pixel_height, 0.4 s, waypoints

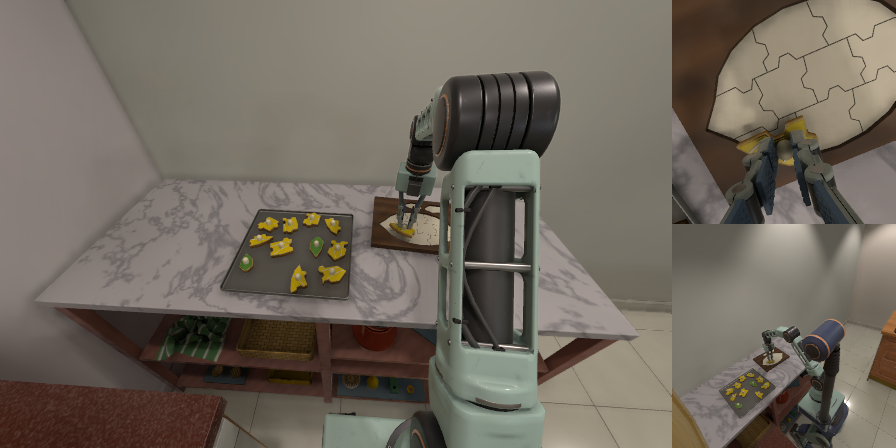R 215 510 576, 1 100 0, 95 -1 -31, 16. Base. Camera 583, 0 67 74, 100 0 0

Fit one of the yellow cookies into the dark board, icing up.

R404221071500500500499 B500500500
